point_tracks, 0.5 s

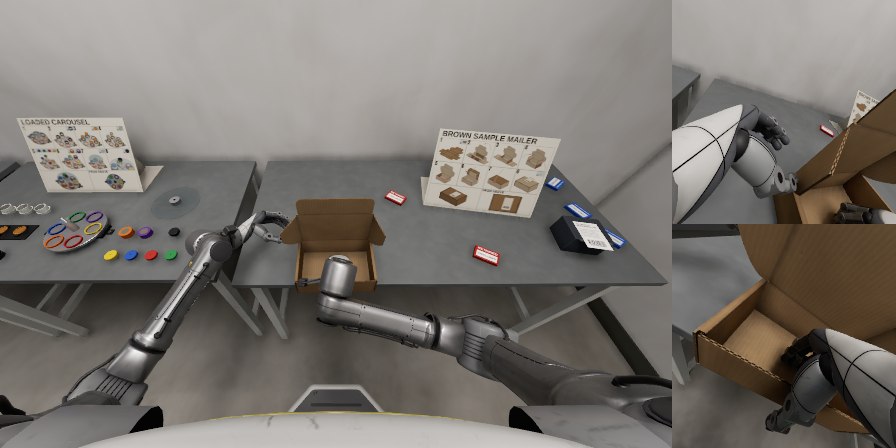R -5 186 757, 0 71 70, 6 -70 71, 83, tips 11 2 134, 25 100 135, 6 101 135, -11 101 131. L -157 22 756, 86 30 40, 3 77 -64, 46, tips 14 -22 133, 25 -84 135, 6 -84 135, -11 -85 131. Base. Head 0 50. Camera 722, 0 -64 -77
0: (333.4, 258.7, 0.673)
1: (332.4, 296.4, 0.721)
2: (334.5, 268.1, 0.794)
3: (0.011, 0.002, 0.134)
4: (0.025, 0.100, 0.135)
5: (0.006, 0.101, 0.135)
6: (-0.011, 0.101, 0.131)
10: (247.2, 218.4, 0.707)
11: (284.5, 238.5, 0.735)
12: (286.5, 222.1, 0.777)
13: (0.014, -0.022, 0.133)
14: (0.025, -0.084, 0.135)
15: (0.006, -0.084, 0.135)
16: (-0.011, -0.085, 0.131)
base: (0.000, 0.000, 0.000)
head: (0.000, 0.872)

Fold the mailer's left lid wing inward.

0: (335.1, 259.8, 0.685)
1: (333.6, 298.8, 0.726)
2: (335.8, 270.3, 0.805)
4: (0.024, 0.099, 0.135)
5: (0.006, 0.109, 0.138)
6: (-0.011, 0.100, 0.131)
10: (256.9, 220.7, 0.681)
11: (295.0, 242.7, 0.705)
12: (296.9, 223.6, 0.753)
13: (0.013, -0.015, 0.135)
